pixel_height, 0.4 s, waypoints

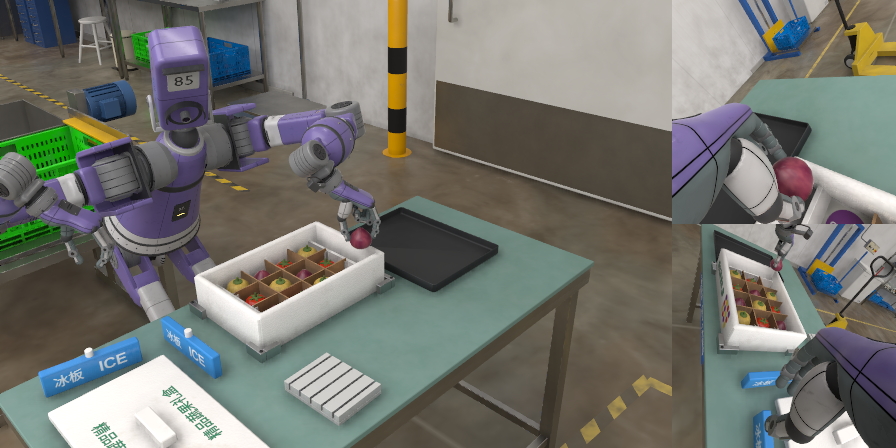R -526 672 1193, 0 100 0, 100 0 9, 32, tips 15 23 124, 21 70 126, 4 70 126, -13 70 122. L 30 757 1410, 4 100 -7, -99 3 -10, 28, tips 15 -18 124, 15 -77 125, 6 -44 64, -10 -42 56. Base. Camera 905, -2 46 89, 100 4 0

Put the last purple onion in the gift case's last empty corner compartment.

R090256233500500500501t500499500i500500500m500500500r500500500 L344251113500506500485t502488498i501512498r500500501 B500500500
